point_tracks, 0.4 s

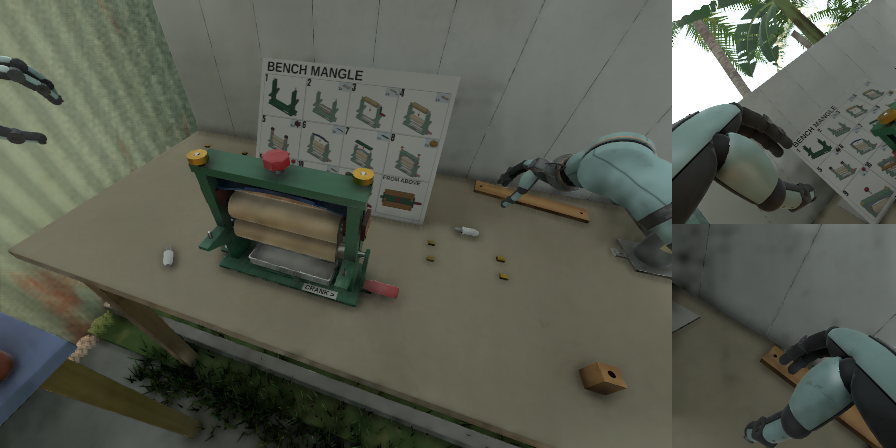R 380 -73 578, -31 52 80, 33 -73 60, 63, tips 13 1 104, 18 77 105, 3 77 105. L -362 -133 315, 51 17 84, -48 87 11, 41, tips 13 -13 104, 18 -66 105, 3 -66 105. Base. Camera 424, 2 -71 -70
0: (556.8, 150.9, 0.482)
1: (504.9, 203.0, 0.553)
2: (502.6, 179.0, 0.603)
3: (0.013, 0.001, 0.104)
4: (0.018, 0.077, 0.105)
5: (0.003, 0.077, 0.105)
10: (-172.3, 39.5, 0.214)
11: (31.6, 137.6, 0.319)
12: (48.9, 92.3, 0.312)
13: (0.013, -0.013, 0.104)
14: (0.018, -0.066, 0.105)
15: (0.003, -0.066, 0.105)
base: (0.000, 0.000, 0.000)

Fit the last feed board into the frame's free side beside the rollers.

0: (560.5, 149.3, 0.508)
1: (512.1, 200.7, 0.574)
2: (509.2, 179.2, 0.627)
10: (-169.6, 40.6, 0.215)
11: (32.7, 138.0, 0.320)
12: (49.9, 93.1, 0.313)
13: (0.013, -0.013, 0.105)
